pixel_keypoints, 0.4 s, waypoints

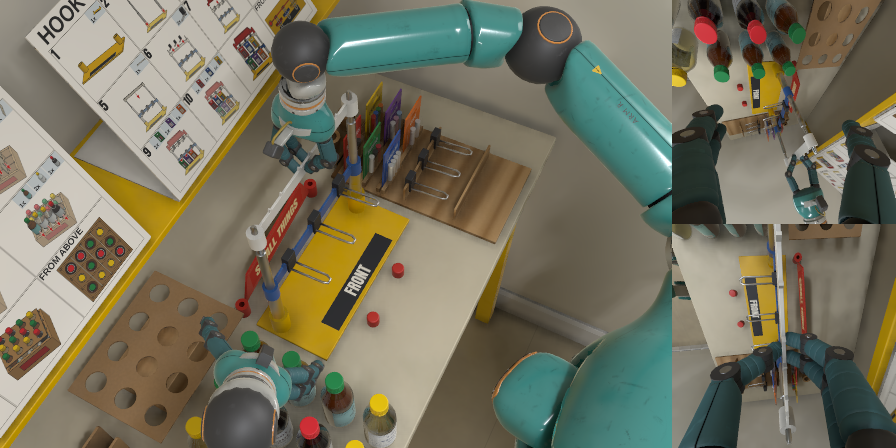R -46 -89 1121, -2 49 87, -88 -43 22, 0, tips 0 -8 145, 12 7 146, -12 7 146. L -95 160 974, -1 -14 99, -89 -44 -7, 126, tips 0 75 145, 12 -74 147, -12 -74 147. Base. Camera 1208, -6 -53 -85

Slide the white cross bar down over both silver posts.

R467345517475424515463415515t500519489i500485493m500485492 L415736500 B500500500
